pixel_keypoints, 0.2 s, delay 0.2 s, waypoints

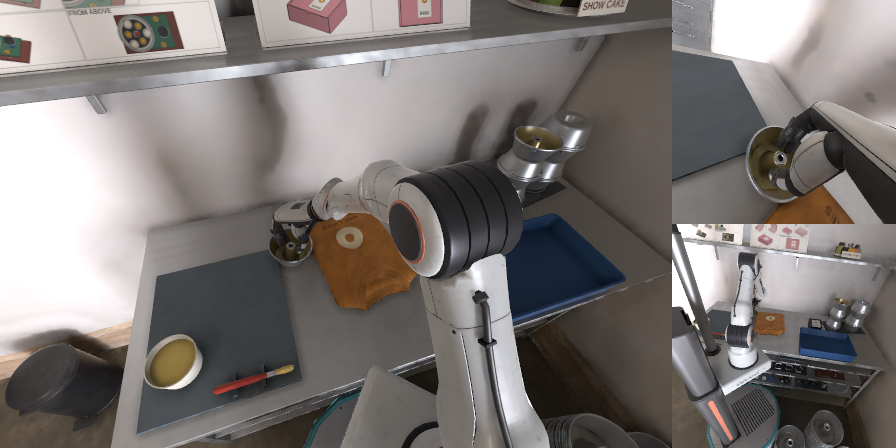R -145 65 883, -10 68 72, -83 -46 32, 40, tips 21 36 177, 33 97 179, 9 97 178, -14 57 94, -30 55 85. Base. Head 26 50. Camera 1645, 0 -64 -77

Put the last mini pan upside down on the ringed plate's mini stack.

R454494509463540507446524511t500500500i500499499m500500500r500500499l500500500 B500500500 E498499
